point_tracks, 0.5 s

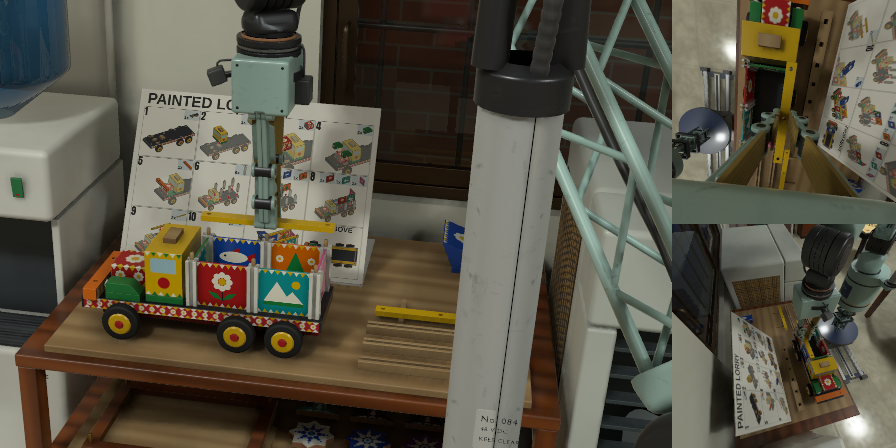R -101 -21 1457, -3 92 40, 15 -39 91, 17. Camera 756, 4 -92 -40
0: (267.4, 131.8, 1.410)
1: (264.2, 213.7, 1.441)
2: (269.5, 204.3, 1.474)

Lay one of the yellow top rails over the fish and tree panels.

0: (267.4, 135.4, 1.412)
1: (264.2, 216.0, 1.446)
2: (268.4, 208.6, 1.473)
